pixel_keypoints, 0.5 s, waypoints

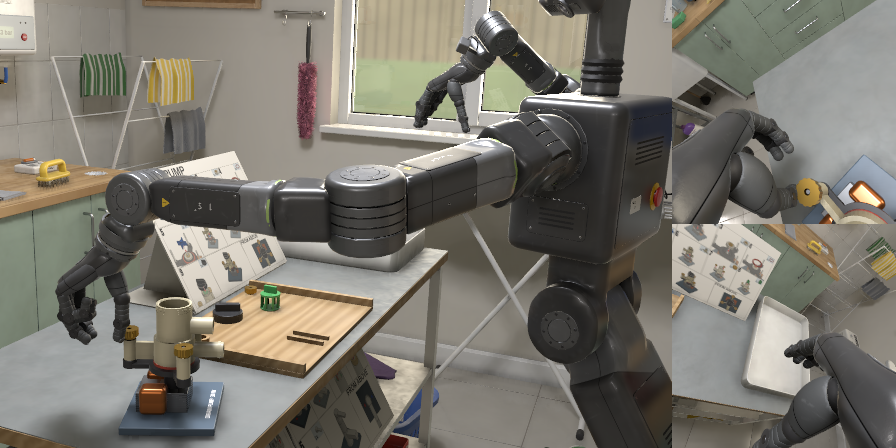R 229 -215 1675, -4 97 23, -79 -17 59, 96, tips 15 -12 123, 21 106 124, 4 106 125, -13 107 122, -28 104 102. L -330 153 1095, 11 97 24, 97 -5 -26, 34, tips 11 -22 124, 24 -71 125, 6 -70 125, -10 -41 66, -22 -40 59. Base. Camera 539, 4 -97 -23

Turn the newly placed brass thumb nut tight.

R608268501627356500581348500 L266531524297650524266651522t508497500i500500500m500500500r500500499l501500499 B500500500
